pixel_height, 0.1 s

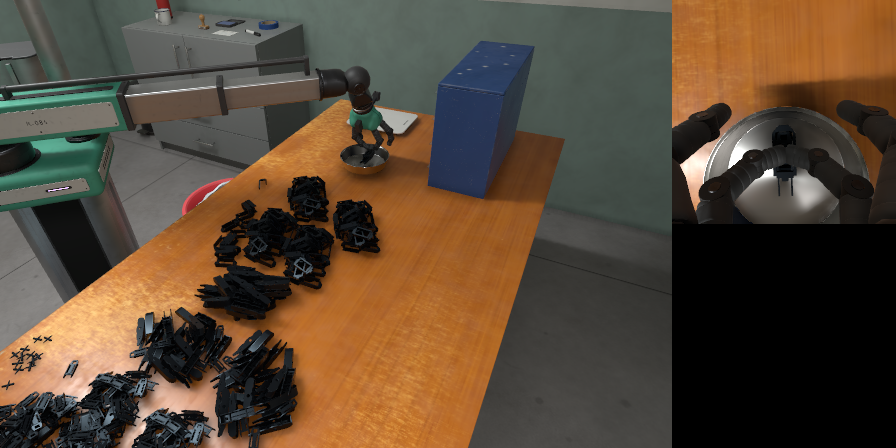R 88 641 1242, 20 92 33, 87 -1 -50, 82, tips 18 -49 147, 18 49 147, -18 6 140, -18 -4 139. Camera 698, -2 61 79, 100 4 0

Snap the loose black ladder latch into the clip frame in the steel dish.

R371133088502500499501t500500500i500500500m500481489r500518490
